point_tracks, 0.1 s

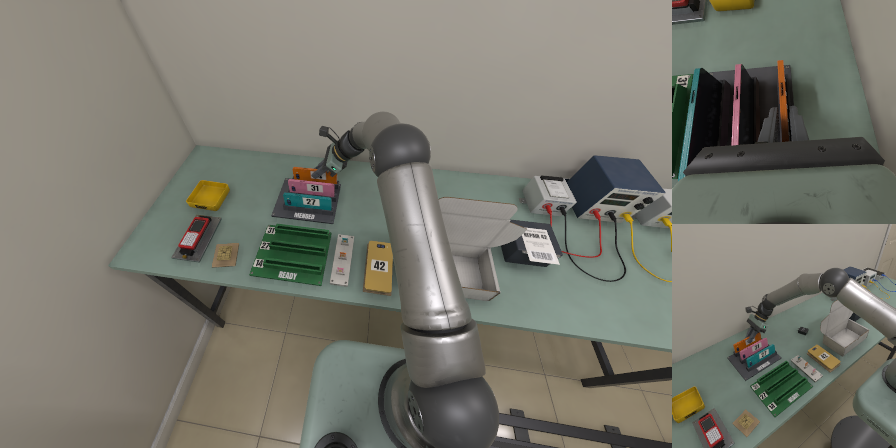R -69 -181 919, -66 36 66, 15 -80 58, 16. Camera 709, 0 -59 -81
0: (338.1, 153.3, 0.840)
1: (314.3, 175.0, 0.909)
2: (316.3, 168.1, 0.929)

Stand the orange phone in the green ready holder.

0: (338.2, 153.3, 0.839)
1: (314.8, 173.4, 0.913)
2: (315.9, 169.5, 0.925)
